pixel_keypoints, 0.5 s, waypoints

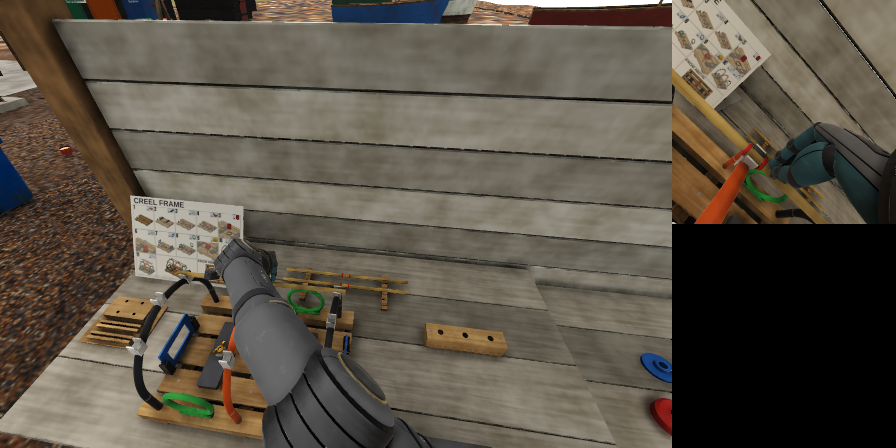R -166 137 682, 0 76 65, 16 -64 75, 0, tips 12 36 104, 20 41 105, 5 42 103. Base. Camera 818, 0 -76 -65

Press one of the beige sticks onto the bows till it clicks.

R425537511432593504435581513t501508498i499496499m500496500 B500500500
